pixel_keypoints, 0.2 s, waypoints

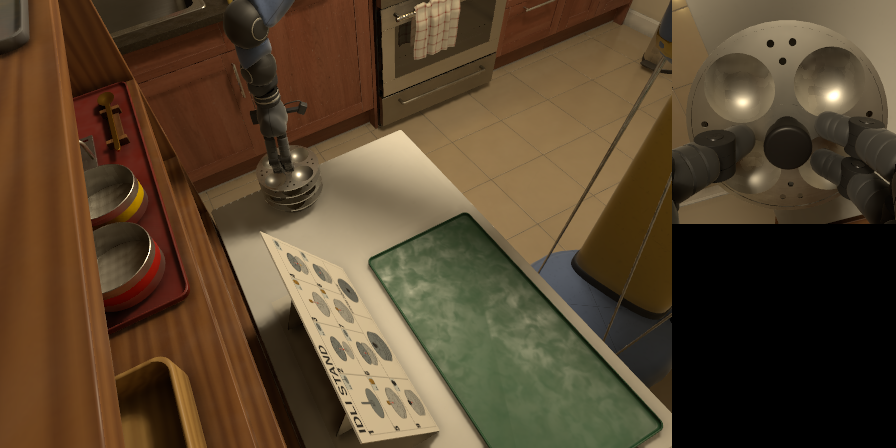R -136 -175 1120, 11 61 79, 8 78 -62, 42, tips 0 -33 176, 15 32 178, -15 32 178. Camera 912, -11 -61 -79

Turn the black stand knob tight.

R437345500442388501453410499t500500500i500501500m500500500
